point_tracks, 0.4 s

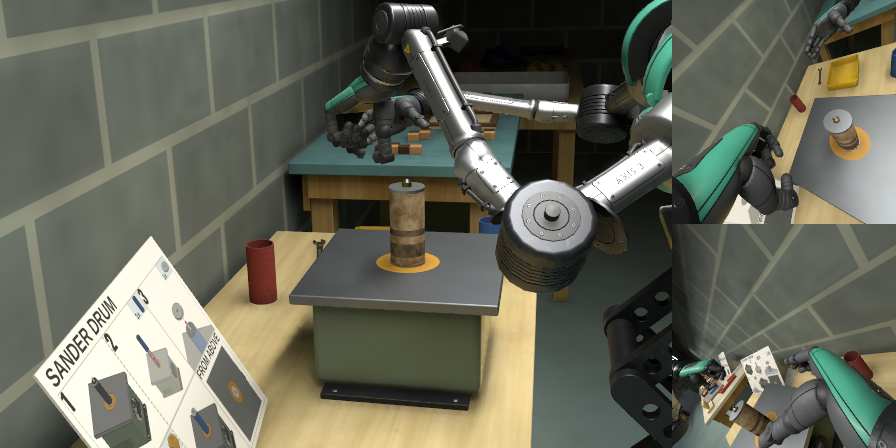R 98 -175 1541, 3 47 -88, -100 5 -1, 96, tips 15 -12 123, 21 106 124, 4 106 125, -13 107 122, -28 104 102. L 45 -85 1200, 3 96 29, 57 22 -79, 14, tips 17 -26 106, 17 -67 107, 6 -43 74, -10 -40 66, -22 -39 60. Base. Camera 633, -4 -95 -30
0: (384.4, 102.2, 1.648)
1: (422.2, 123.6, 1.542)
2: (357.6, 126.7, 1.541)
3: (0.015, -0.012, 0.123)
4: (0.021, 0.106, 0.124)
5: (0.004, 0.106, 0.125)
6: (-0.013, 0.107, 0.122)
7: (-0.028, 0.104, 0.102)
10: (364.8, 76.0, 1.165)
11: (374.4, 164.4, 1.187)
12: (359.6, 160.4, 1.214)
13: (0.017, -0.026, 0.106)
14: (0.017, -0.067, 0.107)
15: (0.006, -0.043, 0.074)
16: (-0.010, -0.040, 0.066)
17: (-0.022, -0.039, 0.060)
base: (0.000, 0.000, 0.000)

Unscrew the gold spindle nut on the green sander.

0: (384.3, 102.3, 1.648)
1: (422.1, 123.7, 1.542)
2: (357.5, 126.8, 1.541)
10: (387.3, 87.1, 1.233)
11: (392.3, 170.9, 1.254)
12: (385.0, 166.0, 1.284)
13: (0.017, -0.027, 0.106)
14: (0.017, -0.066, 0.108)
15: (0.006, -0.043, 0.075)
16: (-0.010, -0.040, 0.065)
17: (-0.021, -0.039, 0.060)
